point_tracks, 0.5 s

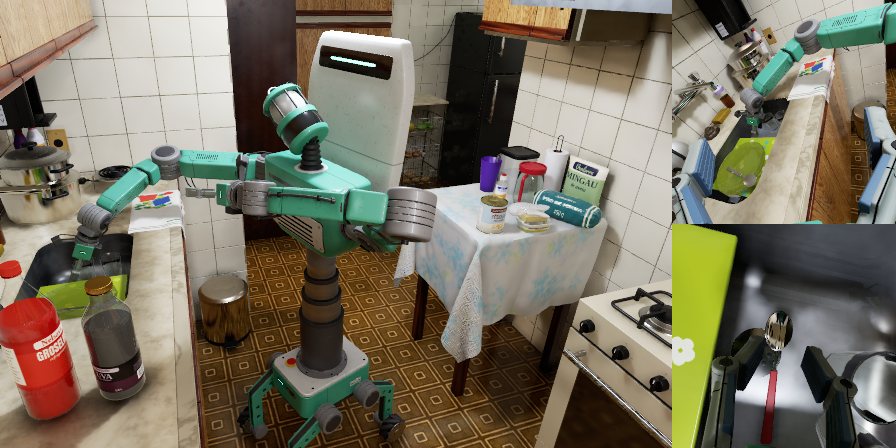R -841 166 1525, -44 86 27, -31 -43 85, 36. L -314 -84 1209, -67 -12 74, 75 -8 66, 116. Base. Camera 1675, 2 -89 -45
0: (84.6, 243.0, 1.492)
1: (72.3, 279.2, 1.501)
2: (74.9, 270.0, 1.549)
10: (236.0, 193.6, 1.121)
11: (235.5, 189.2, 1.254)
12: (186.5, 190.8, 1.164)
base: (0.000, 0.000, 0.000)

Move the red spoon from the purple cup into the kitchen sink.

0: (99.2, 211.7, 1.468)
1: (85.2, 252.6, 1.452)
2: (88.0, 237.0, 1.541)
10: (236.0, 193.6, 1.120)
11: (235.4, 189.2, 1.254)
12: (186.5, 190.9, 1.164)
